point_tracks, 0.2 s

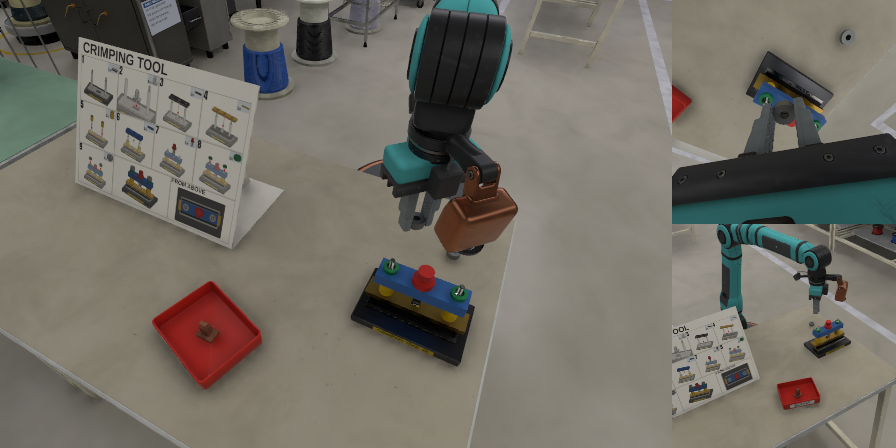R 113 -8 535, -3 69 73, 94 -22 25, 23. Base. Camera 564, 3 -69 -73
0: (433.3, 146.6, 0.448)
1: (401.4, 220.7, 0.530)
2: (428.5, 214.0, 0.540)
base: (0.000, 0.000, 0.000)

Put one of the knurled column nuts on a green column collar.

0: (415.0, 165.8, 0.443)
1: (395.2, 237.6, 0.526)
2: (404.0, 230.2, 0.536)
